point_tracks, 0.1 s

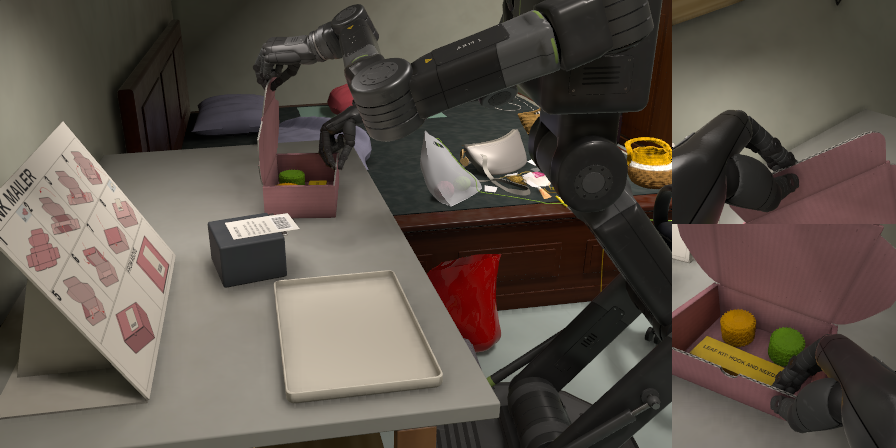R 3 -135 1514, -2 100 -2, -100 -2 3, 0, tips 15 42 124, 22 53 125, 7 53 125, -10 43 56, -22 42 51. L -134 -286 1362, -40 64 66, 90 41 15, 0, tips 16 -39 124, 24 -51 126, 7 -50 124, -10 -43 56, -22 -42 51. Base. Camera 1333, -3 -92 -40
0: (337.4, 110.0, 1.516)
1: (340.9, 163.2, 1.513)
2: (332.0, 163.0, 1.514)
3: (0.015, 0.042, 0.124)
4: (0.022, 0.053, 0.125)
5: (0.007, 0.053, 0.125)
6: (-0.010, 0.043, 0.056)
7: (-0.022, 0.042, 0.051)
10: (290.0, 33.2, 1.283)
11: (273.5, 84.2, 1.364)
12: (264.5, 79.8, 1.361)
13: (0.016, -0.039, 0.124)
14: (0.024, -0.051, 0.126)
15: (0.007, -0.050, 0.124)
16: (-0.010, -0.043, 0.056)
17: (-0.022, -0.042, 0.051)
base: (0.000, 0.000, 0.000)

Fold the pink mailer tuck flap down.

0: (338.1, 114.9, 1.521)
1: (342.6, 167.8, 1.517)
2: (333.7, 167.8, 1.518)
3: (0.019, 0.076, 0.105)
4: (0.020, 0.036, 0.117)
5: (0.004, 0.036, 0.115)
6: (-0.010, 0.043, 0.055)
10: (297.2, 41.2, 1.289)
11: (272.5, 87.9, 1.367)
12: (264.2, 82.3, 1.363)
13: (0.020, -0.074, 0.105)
14: (0.018, -0.030, 0.116)
15: (0.005, -0.038, 0.117)
16: (-0.010, -0.044, 0.056)
17: (-0.021, -0.041, 0.052)
